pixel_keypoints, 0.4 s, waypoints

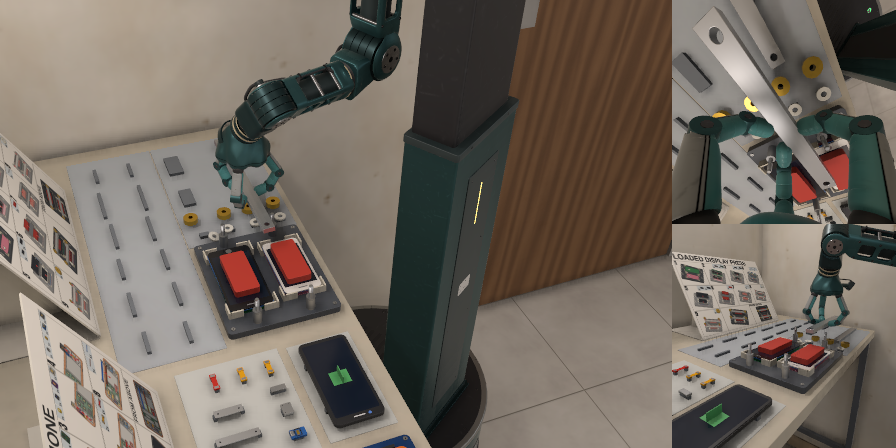R -170 -50 1577, -3 77 64, 78 42 -46, 26, tips 0 -21 135, 21 12 136, -16 9 135. Base. Camera 1030, 3 -77 -63

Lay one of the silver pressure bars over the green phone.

R398439436395516437408527440t500502499i492496496m505497497 B500500500
